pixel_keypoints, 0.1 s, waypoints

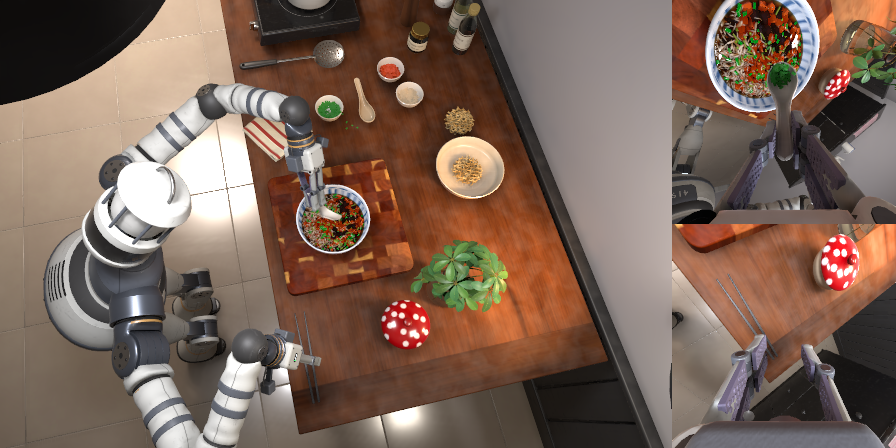R -72 308 1160, 40 32 86, 88 13 -46, 44. L -56 -59 1254, 17 85 50, 79 19 -58, 16. Camera 1382, 2 -35 -94

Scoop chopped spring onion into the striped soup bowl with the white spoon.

R442690500456693500480703500 L475379537484451515477451507
